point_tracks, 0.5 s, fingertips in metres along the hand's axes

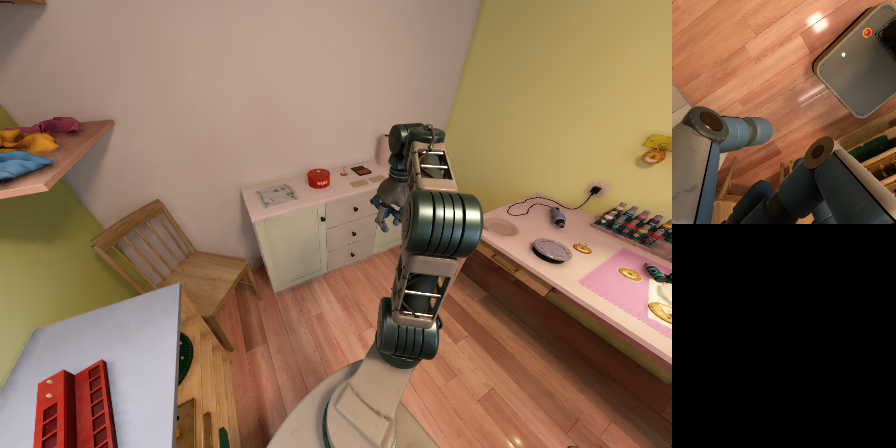R 171 1 700, 0 78 62, -77 40 -50, 31, tips 0 -26 157, -23 0 98, 0 24 157, -21 0 125. Base. Camera 1576, 0 -79 -62
0: (396.2, 189.5, 0.626)
1: (394.9, 220.0, 0.713)
2: (384.3, 226.5, 0.688)
3 thumb: (0.000, -0.026, 0.157)
4 index: (-0.023, 0.000, 0.098)
5 middle: (0.000, 0.024, 0.157)
6 ring: (-0.021, 0.000, 0.125)
base: (0.000, 0.000, 0.000)

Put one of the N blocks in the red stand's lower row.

6 ring: (-0.021, 0.000, 0.124)
base: (0.007, 0.000, 0.057)
